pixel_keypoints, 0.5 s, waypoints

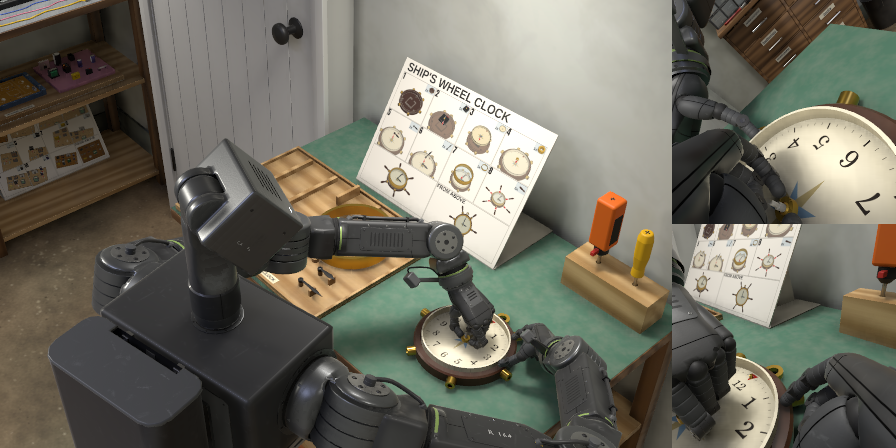R 318 228 1661, -59 39 70, 44 -58 69, 41, tips 17 3 104, 15 75 106, 5 37 61, -8 34 54, -18 33 49. L 242 217 1699, 1 77 63, -64 -48 59, 7, tips 15 -25 90, 15 -53 90, 6 -37 56, -8 -34 50, -18 -33 46. Base. Camera 2054, -1 -78 -63

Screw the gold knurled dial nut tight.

R722658503667705504676674502t495501500i497500500m500500500r500500501l501500501 L633603501618675495635671507t499501500i500499500m500500501r500500501l500500501 B500500500
